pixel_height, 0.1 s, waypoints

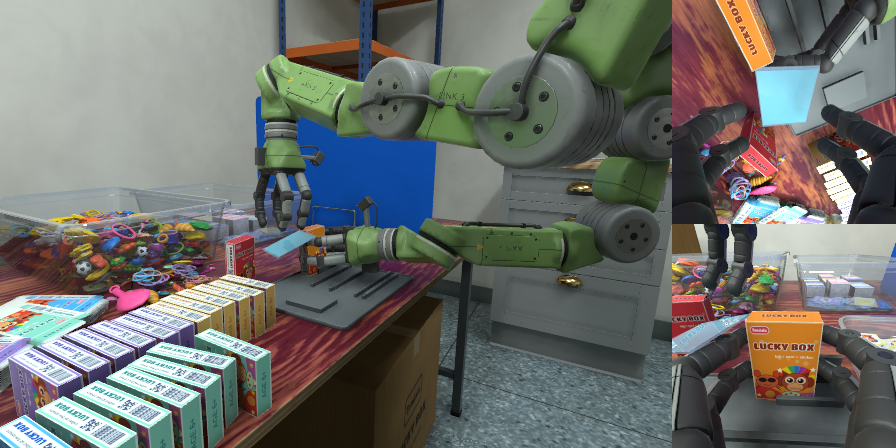R -40 208 799, -87 14 48, 48 -2 87, 59, tips 18 -37 147, 18 38 147, -18 38 147, -18 -38 147. L -99 149 734, 0 99 -13, 55 -11 -83, 66, tips 18 41 143, 18 -42 143, -18 -42 143, -18 41 144. Base. Camera 269, 0 20 98, 100 -1 0

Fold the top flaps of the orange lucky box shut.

R314244060500500500484t500503500i500496499m500498500r500503500 L281225114515497488501t500501501i500500500m500500501r500500500 B500500500
